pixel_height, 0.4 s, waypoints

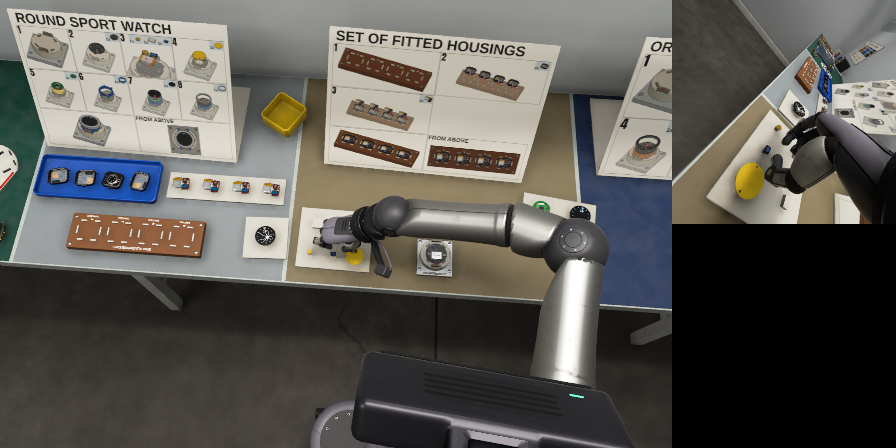R -11 1125 388, 0 100 0, -99 0 17, 8, tips 14 24 91, 15 54 91, 6 37 62, -8 34 55. Base. Camera 1165, -1 93 36, 100 1 0

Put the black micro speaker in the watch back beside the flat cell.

R331249033501470500499t500500500i500500500m500500500r500500500 B500500500
